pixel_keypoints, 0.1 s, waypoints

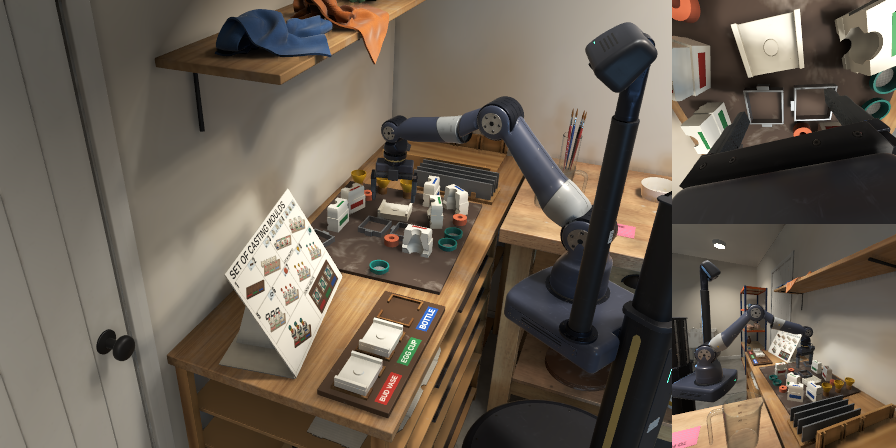R 178 -84 2015, 1 86 50, 98 9 -17, 110. Base. Camera 1050, -1 -87 -50

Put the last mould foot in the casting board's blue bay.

R558404535537451535577458532 B501499500
